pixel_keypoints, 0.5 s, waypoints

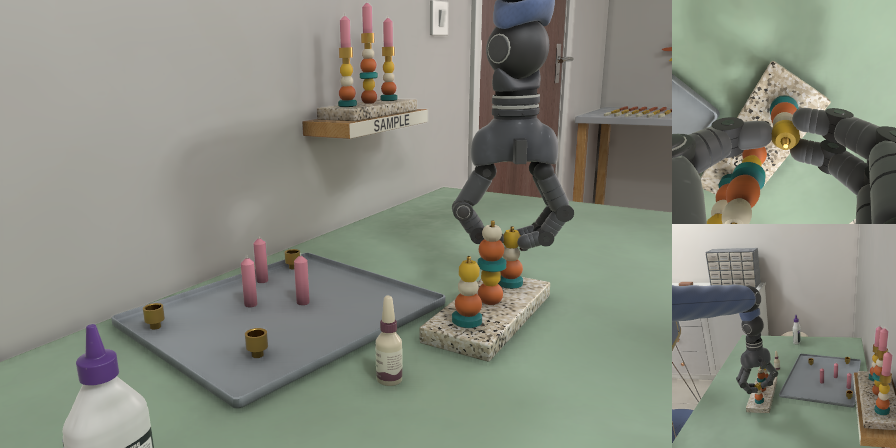R 244 29 822, 5 96 27, 99 -2 -11, 15, tips 0 -21 159, 15 16 160, -15 17 160. Base. Camera 343, -4 -96 -27

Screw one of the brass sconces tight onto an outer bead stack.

R658354498634483498678482498t500488500i500514500m500514500 B500500500
